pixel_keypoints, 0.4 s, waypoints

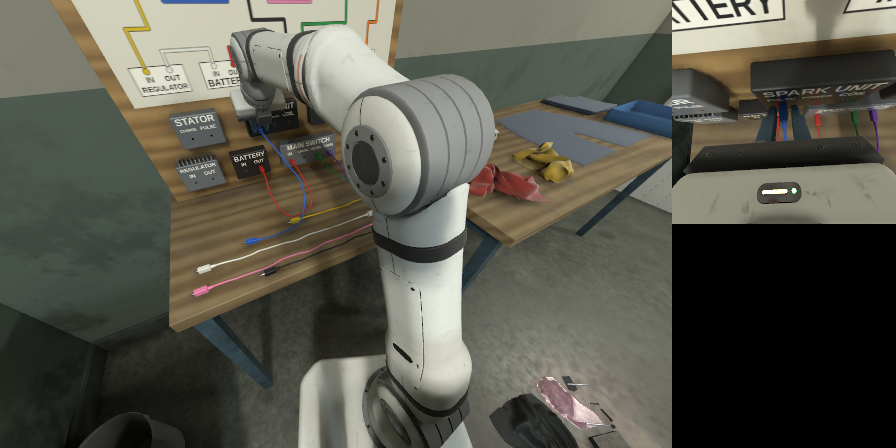R -206 -264 608, -29 15 94, 89 -32 33, 20. Base. Camera 1255, 0 -71 -70

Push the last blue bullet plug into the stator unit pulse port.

R428301421418355428433350434 B500500500
